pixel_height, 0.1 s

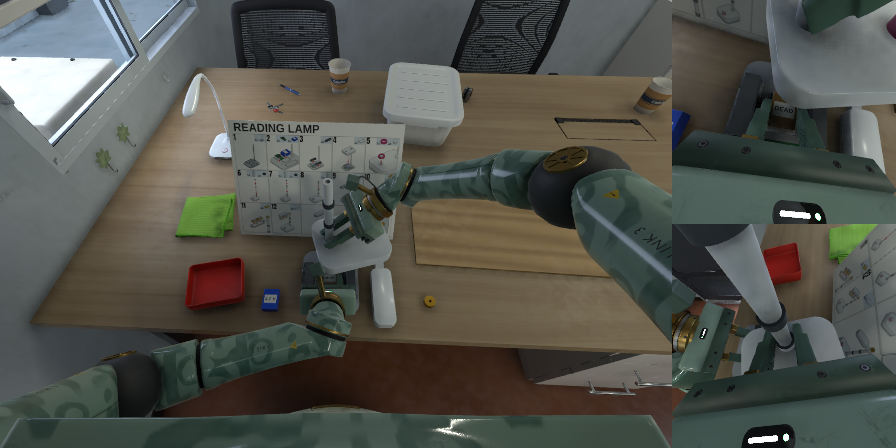R -17 555 367, -76 61 -20, -26 -1 97, 25. L -15 646 307, 1 63 77, 100 -1 0, 35. Base. Head 0 54. Camera 680, 0 81 59, 100 0 0

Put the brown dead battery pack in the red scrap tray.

R328236125500501500475 L329278040500500500492 B500500500 E501500
